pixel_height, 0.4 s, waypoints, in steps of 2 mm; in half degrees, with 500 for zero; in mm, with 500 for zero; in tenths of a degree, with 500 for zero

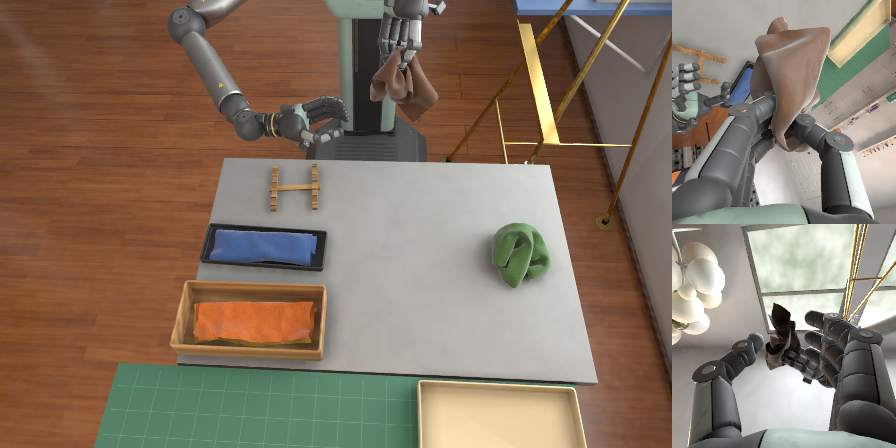R -23 861 843, 97 -20 -17, 17 -2 99, 45, tips 0 -32 145, 23 30 147, 0 30 147, -23 30 147. L 103 677 824, -16 79 -59, 51 -45 -73, 0, tips 0 9 144, 23 6 144, 0 -9 149, -23 2 144. Base. Camera 1870, -3 84 54, 100 4 0

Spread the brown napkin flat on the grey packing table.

R349122506498494490501t500500500i500500500m500500500r500500500 L391063596499477501500t500486493i500502498m500515493r500502499 B500500500
